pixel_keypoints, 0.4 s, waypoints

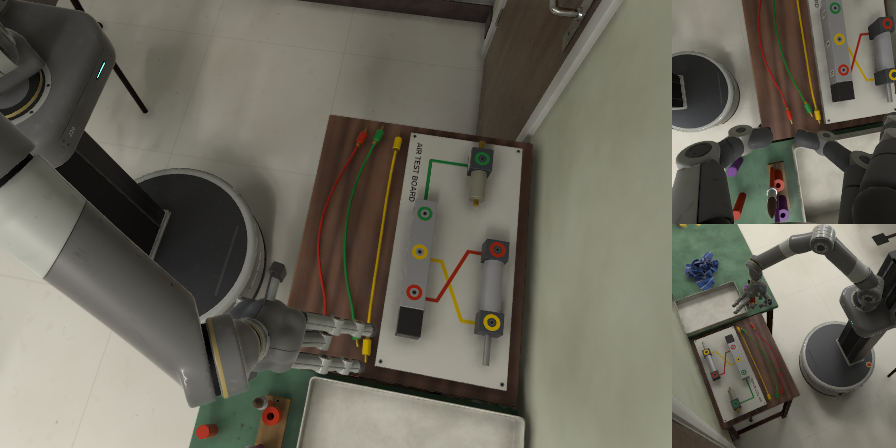R -70 156 804, 24 3 97, 92 31 -24, 26, tips 0 -26 158, 30 125 157, 0 23 160, -30 125 157. Camera 1008, -3 -34 -94

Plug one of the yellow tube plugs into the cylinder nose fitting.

R454642556461646545488656542t500499500i500501499m500501500r500501499
